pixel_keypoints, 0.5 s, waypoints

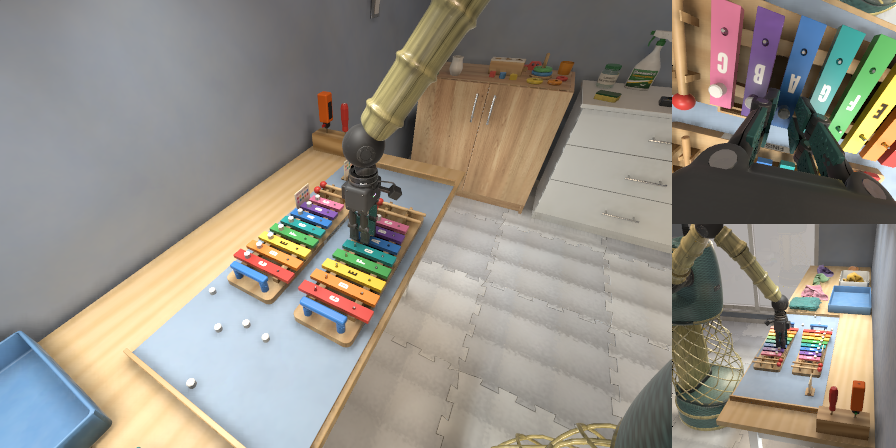R 68 17 770, 5 76 64, -51 57 -64, 24. Base. Camera 581, -5 -77 -64

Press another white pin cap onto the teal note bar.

R519439446525493456514512447 B500500500
